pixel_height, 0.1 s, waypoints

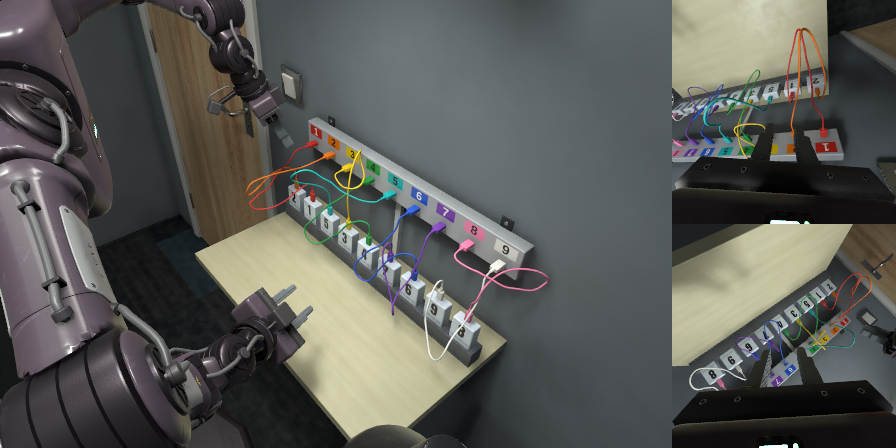R -68 629 551, 40 35 85, -63 -57 53, 36. L -111 511 917, 42 90 7, -31 7 95, 28. Base. Camera 796, 0 63 77, 100 0 0

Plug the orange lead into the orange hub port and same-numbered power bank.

R296301167500500500500 L271144281495507503540 B500499500
